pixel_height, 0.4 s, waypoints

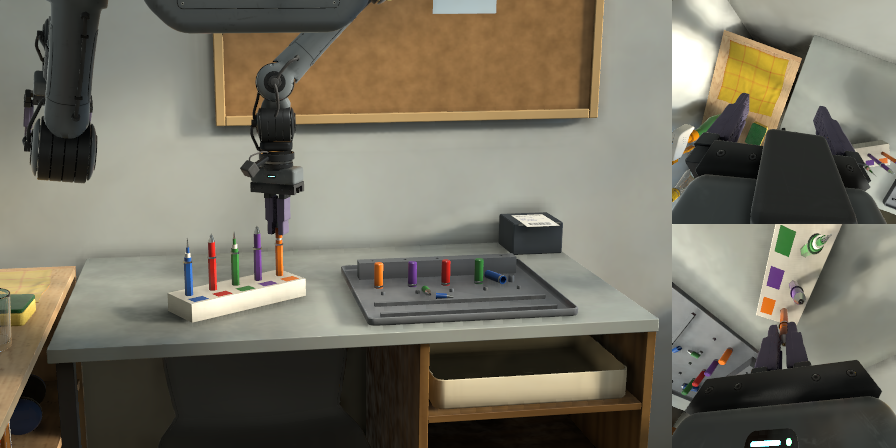R -117 443 1859, 0 100 0, -93 0 38, 12. L -547 253 1868, -24 90 37, 94 12 30, 94. Base. Camera 579, 0 23 97, 100 0 0

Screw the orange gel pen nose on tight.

R277227136500556500496 L055132326500500500500 B500500500
